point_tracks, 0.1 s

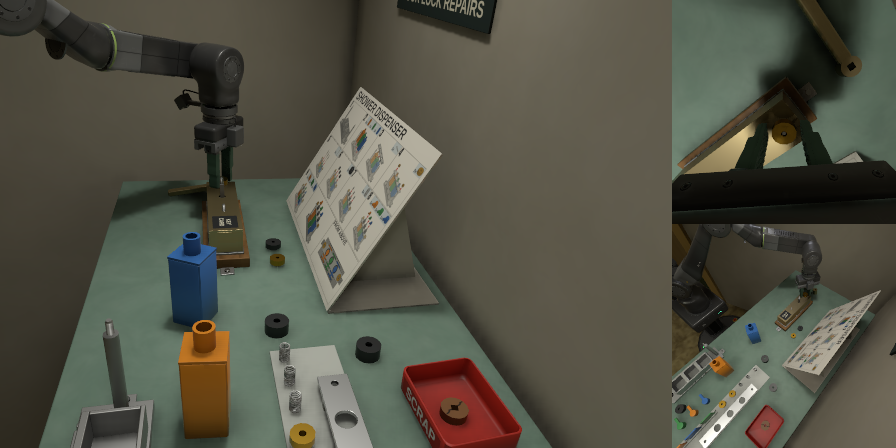R -236 -94 1067, -8 89 44, 33 -40 86, 37. Camera 498, 8 -89 -45
0: (218.7, 119.7, 1.013)
1: (212.4, 181.8, 1.042)
2: (227.0, 172.9, 1.091)

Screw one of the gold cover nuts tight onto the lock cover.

0: (218.8, 120.0, 1.014)
1: (217.4, 179.1, 1.058)
2: (222.6, 175.9, 1.076)
